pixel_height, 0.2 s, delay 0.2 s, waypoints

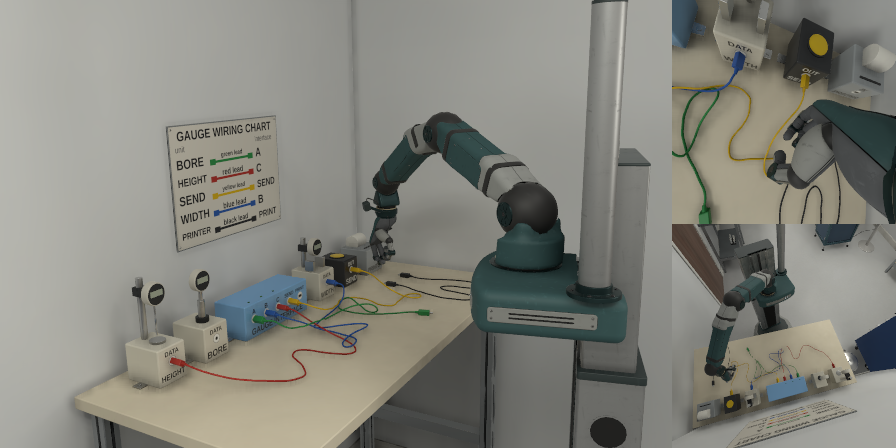R 132 524 1825, 26 83 -50, -37 56 74, 11, tips 17 28 106, 17 65 108, 7 44 75. Base. Camera 626, -1 22 98, 100 3 0

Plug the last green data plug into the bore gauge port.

R390265102483452494499t500501500i500499500m500500500
